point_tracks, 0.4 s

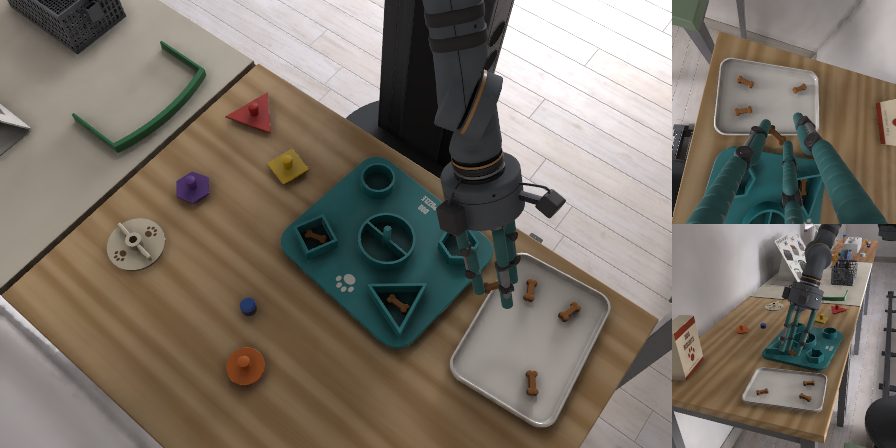R 232 88 956, 26 79 56, 17 53 -83, 42. Camera 996, -2 -47 -88
0: (486.6, 218.3, 0.889)
1: (489.9, 272.0, 0.982)
2: (506.0, 298.5, 0.930)

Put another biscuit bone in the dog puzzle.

0: (463.7, 200.5, 0.883)
1: (470.1, 258.6, 0.968)
2: (471.3, 269.8, 0.952)
